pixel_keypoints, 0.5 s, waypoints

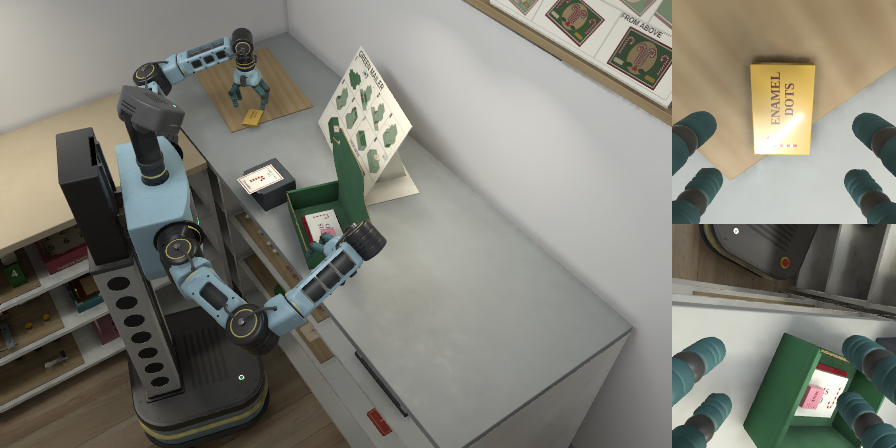R -24 94 1594, -40 27 88, -61 -79 -3, 63, tips 18 -39 131, 19 40 131, -19 40 131, -19 -40 131. L -280 -402 2175, 2 68 73, 98 14 -16, 73, tips 19 45 131, 19 -45 131, -19 -45 131, -19 45 131. Base. Camera 1394, -2 -68 -73

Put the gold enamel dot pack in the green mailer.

R509539500500579500478535500t500500500i500500499m500501499r500500500 L412292522431339521401334521t500500500i500500500m500500500r500500500 B500500500
